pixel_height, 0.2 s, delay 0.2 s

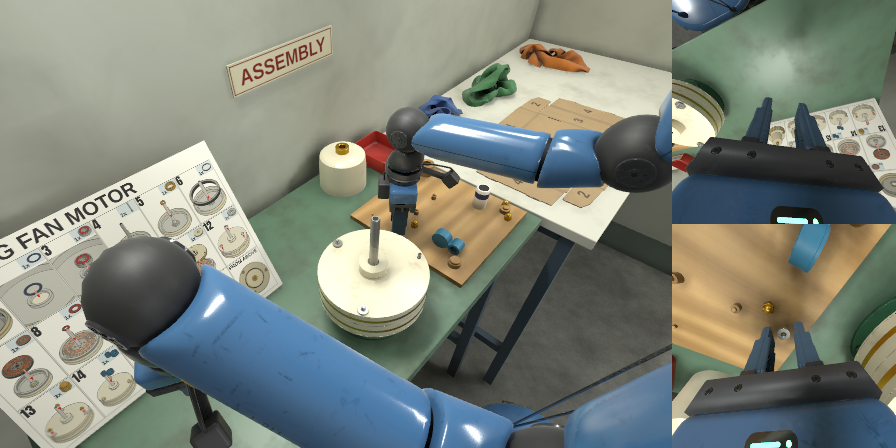R 111 584 584, 0 100 0, -7 0 -100, 30. L -150 442 192, -4 99 14, -96 0 -27, 34. Base. Camera 618, -2 71 71, 100 3 0

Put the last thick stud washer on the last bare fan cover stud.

R397222034500500500470 L218379176 B500500500
